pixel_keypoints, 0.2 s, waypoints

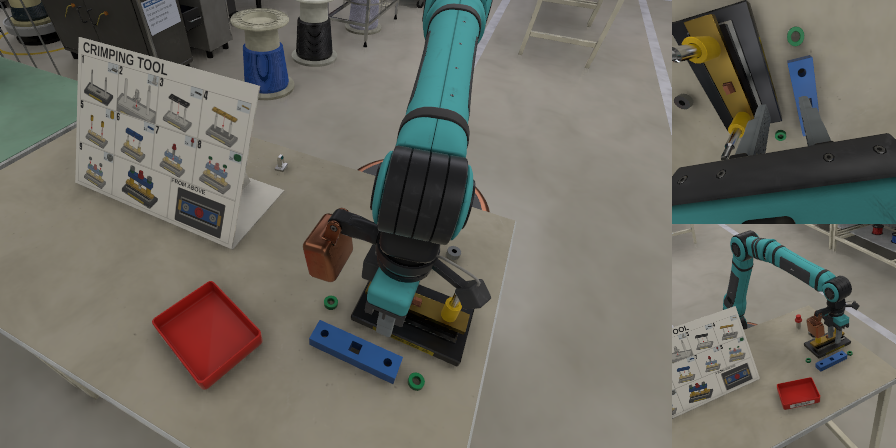R 76 126 527, -3 69 72, -43 64 -63, 35. Base. Camera 564, 3 -69 -73

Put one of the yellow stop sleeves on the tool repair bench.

R611509459595576467583622465 B500500500
